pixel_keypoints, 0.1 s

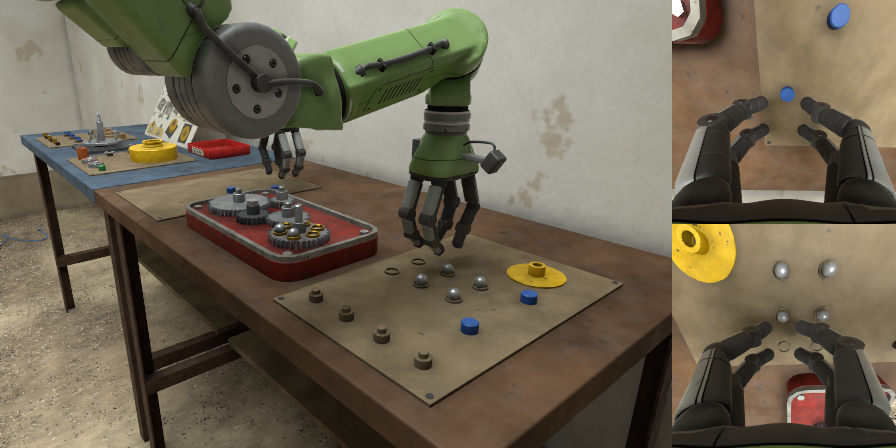R 145 20 707, 0 95 32, -78 20 -59, 25, tips 18 -20 147, 18 20 147, -18 20 147, -18 -20 146. L -122 -124 1135, 1 95 32, -62 -25 74, 36, tips 19 26 147, 18 -26 146, -18 -26 147, -18 25 147. Base. Camera 1082, -1 -95 -32

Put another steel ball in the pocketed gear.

R606395500613515502590526498t500499500i500499500m500500500r500500500 L443337500438414502453420498t500500500i500500501m500500500r500500500 B500500500
